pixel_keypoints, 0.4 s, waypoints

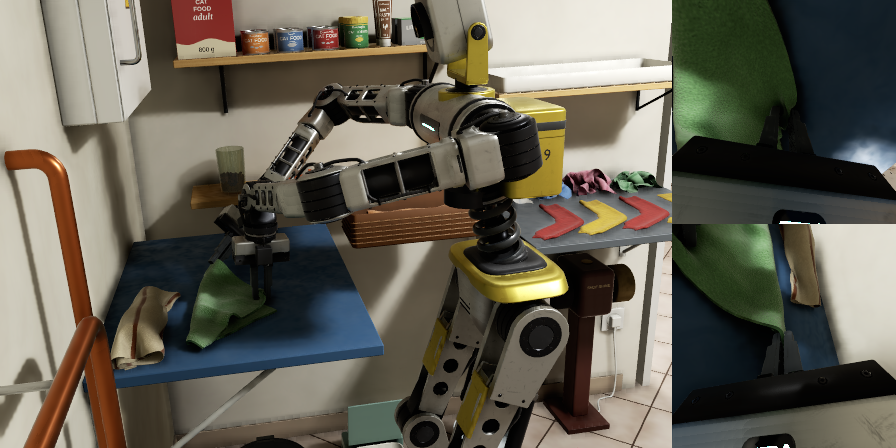R -270 83 1528, -51 74 -43, -70 -65 -30, 3. L -156 143 1415, -2 96 30, 96 -6 27, 14. Base. Camera 588, -5 -95 -31

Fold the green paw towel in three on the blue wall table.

R410494500385560501375547499 L424521501428602499417604501 B500500500
